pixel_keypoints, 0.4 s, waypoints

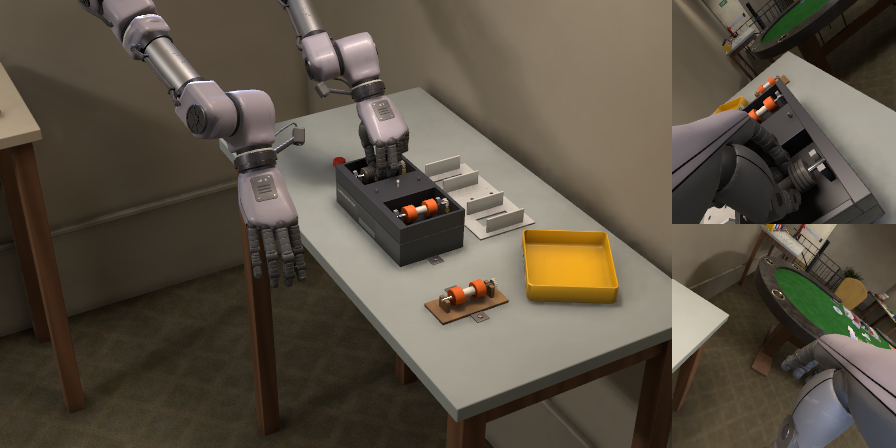R -82 48 1675, 2 84 55, 35 51 -79, 96, tips 15 -12 123, 26 105 124, 5 106 125, -16 106 122, -40 102 103. L 79 -99 2057, 3 83 55, -45 -48 75, 14, tips 15 -32 124, 22 -61 125, 5 -61 125, -11 -40 64, -27 -38 58. Base. Camera 1124, -2 -84 -55

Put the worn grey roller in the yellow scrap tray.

R442446500 L540310490538392488543399493t501489497i500506498m500506497r500500495l500500496 B500500500
